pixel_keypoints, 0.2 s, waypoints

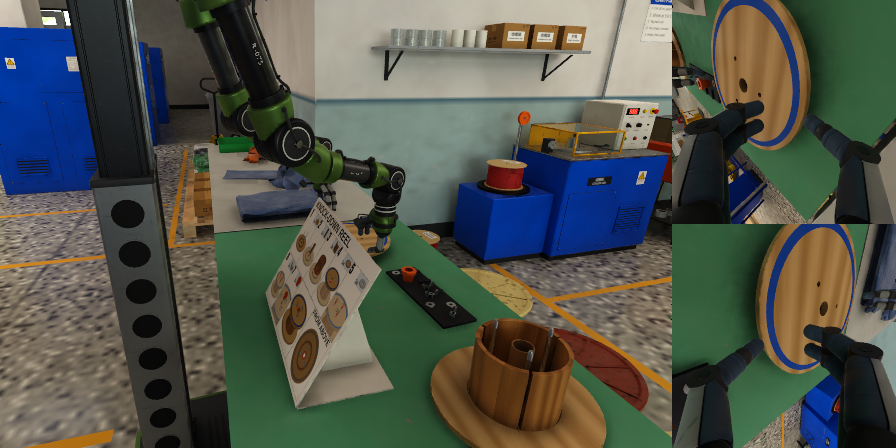R 97 49 1271, -27 50 82, -30 -85 42, 44, tips 0 -31 145, 12 30 146, -12 30 147. L -28 -50 1530, 25 93 -28, -32 35 88, 44, tips 0 31 146, 12 -30 146, -12 -30 146. Base. Camera 1385, 1 -93 -36

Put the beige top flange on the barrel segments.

R544509512534554509526523512t500500500i500500500m500500500 L483448506490496503494488509t500500500i500500500m500500500 B500500500
